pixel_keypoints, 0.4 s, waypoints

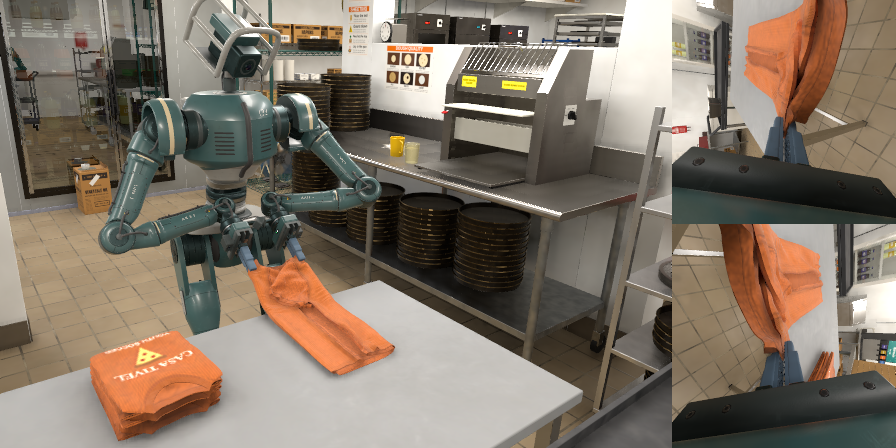R -230 119 1460, 45 76 -47, 34 -63 -70, 4. L -103 99 1540, 45 76 -46, -33 63 71, 5. Base. Camera 675, 2 -95 -32

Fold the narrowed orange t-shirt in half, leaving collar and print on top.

R399512501414566499415560503 L446501501462551499464546503 B449500500
